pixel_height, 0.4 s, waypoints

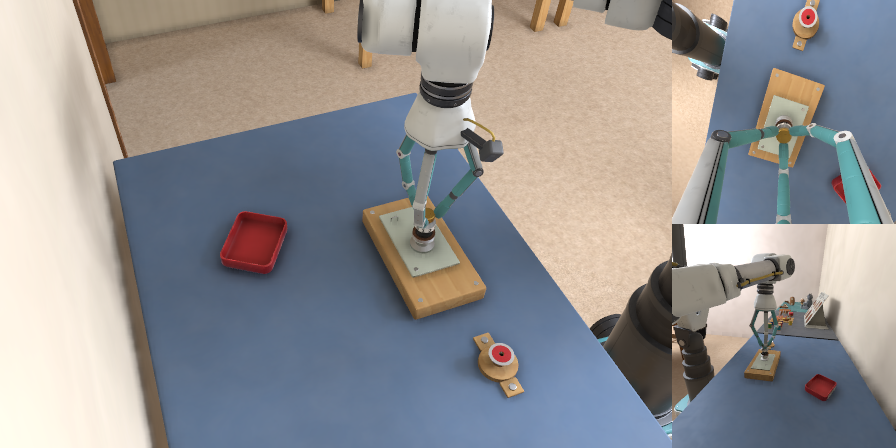R 129 657 611, 1 100 0, -99 1 -14, 18, tips 0 -16 199, 13 8 199, -13 7 200. Camera 759, 0 75 67, 100 0 0

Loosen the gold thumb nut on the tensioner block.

R426210105499391500485t500514496i485489493m518490493
